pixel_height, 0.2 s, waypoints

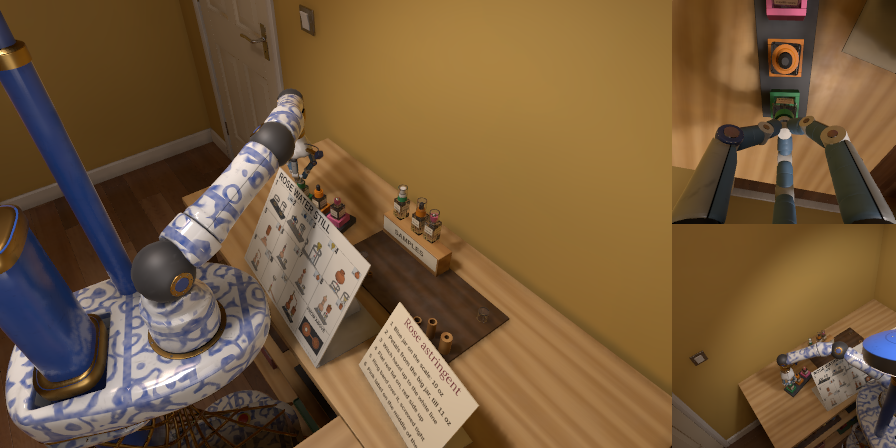R -144 858 1160, 1 100 1, -94 1 -34, 7, tips 0 -11 144, 11 6 146, -9 7 145. Base. Camera 978, -3 68 74, 100 4 0

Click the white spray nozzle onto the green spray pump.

R300180104499500500533t500531477i461478460m537478462 B500500500
